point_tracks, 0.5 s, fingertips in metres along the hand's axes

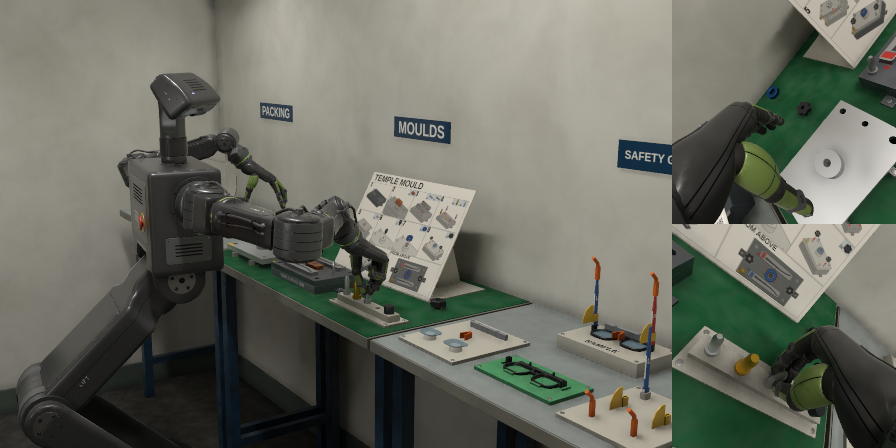R 75 154 1923, 0 98 20, 86 -11 50, 0, tips 15 39 124, 25 57 126, 6 50 124, -10 40 61, -21 40 55. L -217 -57 2449, 0 98 20, -98 4 -20, 96, tips 15 12 123, 21 -104 125, 4 -106 125, -12 -107 122, -28 -104 102. Base. Camera 600, -1 -98 -20
0: (366.7, 238.7, 1.898)
1: (363.0, 288.9, 1.918)
2: (370.1, 287.6, 1.928)
3 thumb: (0.015, 0.039, 0.124)
4 index: (0.025, 0.057, 0.126)
5 middle: (0.006, 0.050, 0.124)
6 ring: (-0.010, 0.040, 0.061)
7 little: (-0.021, 0.040, 0.055)
10: (262.2, 164.4, 2.424)
11: (243.6, 204.7, 2.437)
12: (282.0, 203.4, 2.460)
13 thumb: (0.015, 0.012, 0.123)
14 index: (0.021, -0.104, 0.125)
15 middle: (0.004, -0.106, 0.125)
16 ring: (-0.012, -0.107, 0.122)
17 little: (-0.028, -0.104, 0.102)
base: (0.000, 0.000, 0.000)

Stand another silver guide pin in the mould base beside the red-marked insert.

0: (366.2, 218.1, 1.891)
1: (362.5, 268.7, 1.910)
2: (369.6, 267.6, 1.920)
3 thumb: (0.016, 0.045, 0.122)
4 index: (0.023, 0.050, 0.124)
5 middle: (0.007, 0.052, 0.125)
6 ring: (-0.010, 0.041, 0.057)
7 little: (-0.021, 0.041, 0.052)
10: (262.3, 164.4, 2.424)
11: (243.6, 204.7, 2.437)
12: (282.0, 203.4, 2.460)
14 index: (0.021, -0.105, 0.125)
15 middle: (0.004, -0.107, 0.125)
16 ring: (-0.012, -0.107, 0.121)
17 little: (-0.027, -0.103, 0.102)
